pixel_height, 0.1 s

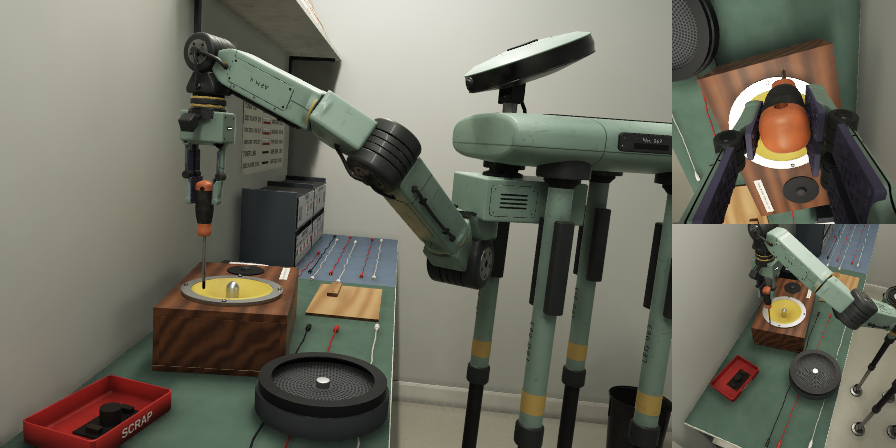R -231 119 1032, 0 100 0, -97 0 25, 31. Base. Camera 462, 1 15 99, 100 -7 0

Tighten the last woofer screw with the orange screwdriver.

R208194343499461499469 B500500500
